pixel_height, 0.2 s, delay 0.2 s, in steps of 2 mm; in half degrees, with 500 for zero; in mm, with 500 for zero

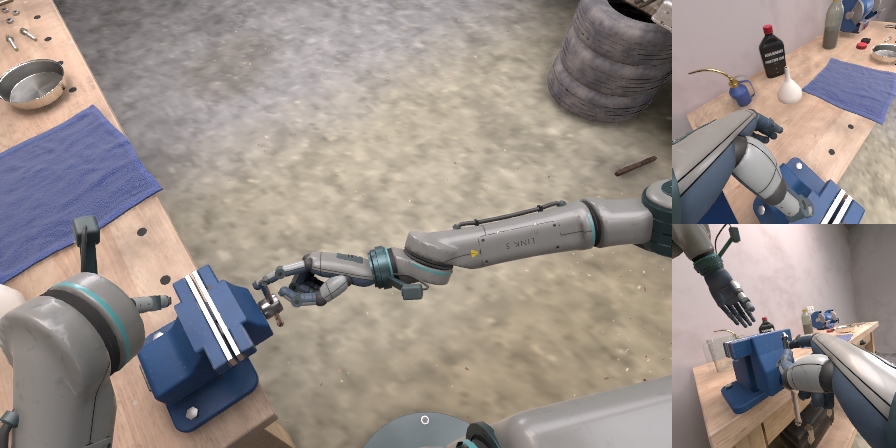R -84 616 224, -65 48 -59, -76 -41 51, 0, tips 33 78 95, 28 114 114, 5 29 74, -8 26 68, -19 29 64. L -280 492 179, 13 88 46, 96 -23 15, 93, tips 15 10 122, 21 -103 119, 4 -105 123, -13 -106 119, -28 -102 98. Camera 1570, -3 85 52, 100 3 0

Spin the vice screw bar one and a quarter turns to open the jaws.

R312341470501499500500t500501500i504497502m500500500r500500501l501500501 L117313539
